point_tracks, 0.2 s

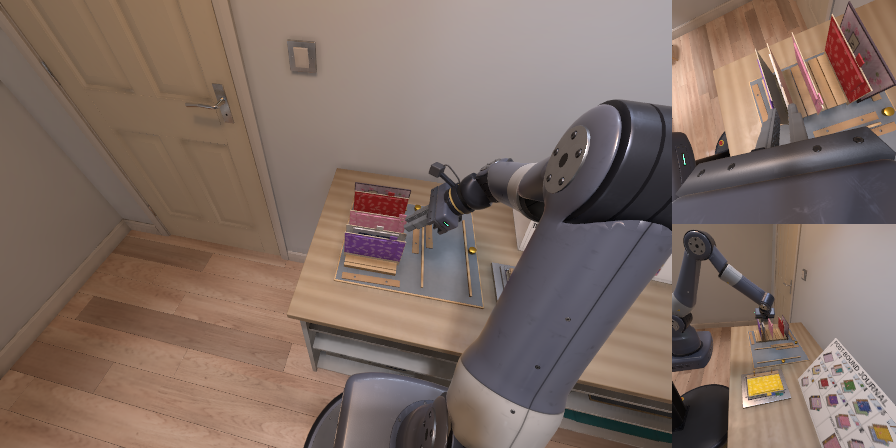R 187 -2 710, -59 37 72, 29 -74 61, 15. Base. Camera 731, 0 -64 -77
0: (452.1, 202.0, 0.624)
1: (408.7, 227.3, 0.700)
2: (410.5, 217.0, 0.721)
base: (0.000, 0.000, 0.000)

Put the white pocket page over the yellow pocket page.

0: (438.0, 202.0, 0.640)
1: (396.2, 226.9, 0.713)
2: (397.5, 216.4, 0.734)
